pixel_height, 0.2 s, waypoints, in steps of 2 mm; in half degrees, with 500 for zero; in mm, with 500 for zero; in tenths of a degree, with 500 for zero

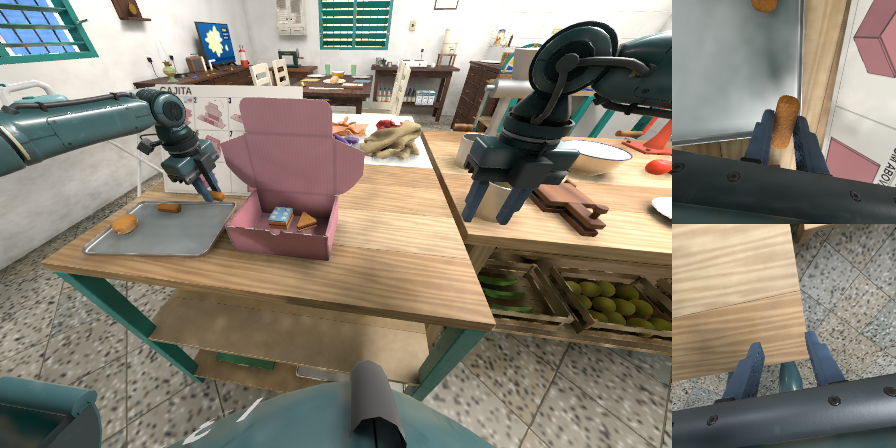R 250 228 296, 0 100 1, 99 0 -13, 45. L -320 310 493, 4 99 15, 28 -16 95, 22. Base. Camera 1189, 0 64 77, 100 0 0

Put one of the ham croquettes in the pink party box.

R485214481 L204188455498520502499 B500500500
